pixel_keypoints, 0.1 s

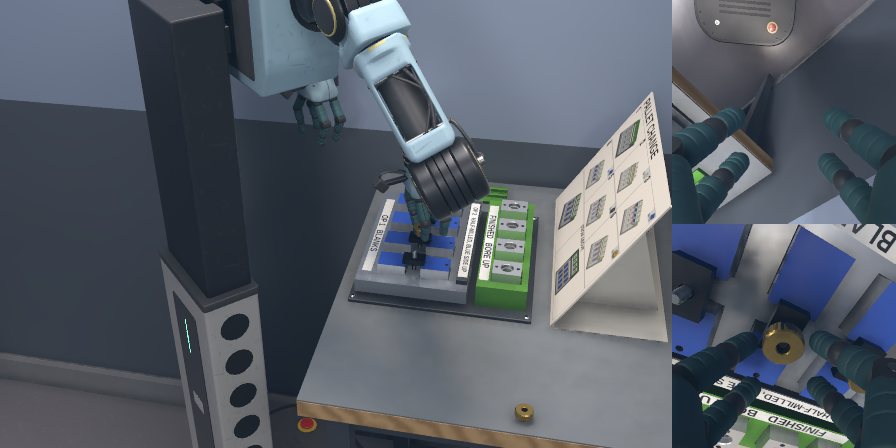R 173 1 1584, 17 81 57, -23 -52 82, 34, tips 18 -25 131, 19 25 131, -19 25 131, -19 -25 131. L -35 -195 1793, 3 84 55, -58 -43 69, 52, tips 19 34 131, 19 -34 131, -19 -34 131, -19 34 131. Base. Camera 922, -3 -84 -55

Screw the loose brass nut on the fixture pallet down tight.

R584417500598501510577489499t500500500i500500500m500500500 L480281500474352499491368501i500500500m500500500r500500500 B500500500
